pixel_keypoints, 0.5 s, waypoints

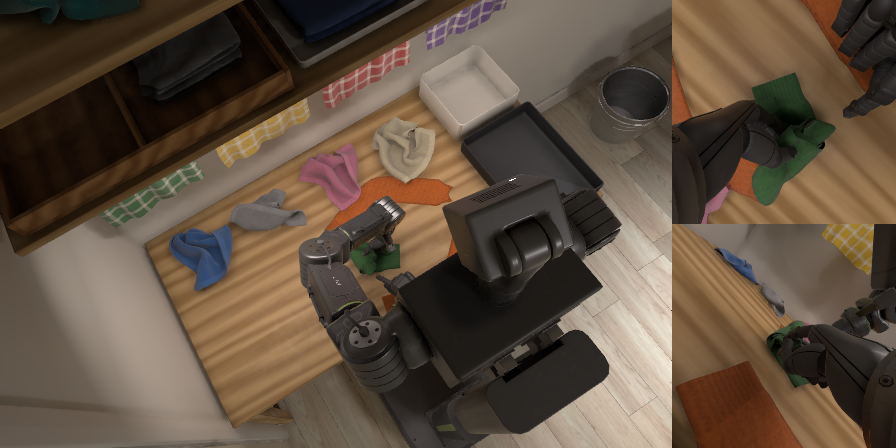R 161 178 1476, -18 10 98, -69 -72 -5, 0, tips 27 65 79, 24 93 102, 4 34 53, -8 32 49, -18 31 46. L 91 82 1516, -63 56 54, -66 0 -76, 7, tips 14 -31 104, 17 -50 105, 3 -49 105, -10 -46 103, -23 -47 92. Base. Camera 2288, -10 -36 -93

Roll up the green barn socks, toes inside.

R570596500t500500500i500500500m500500500r500499500l500500500 L560507503530542503534541499t501486495i500508498m500504498r500500500l500500500 B500500500
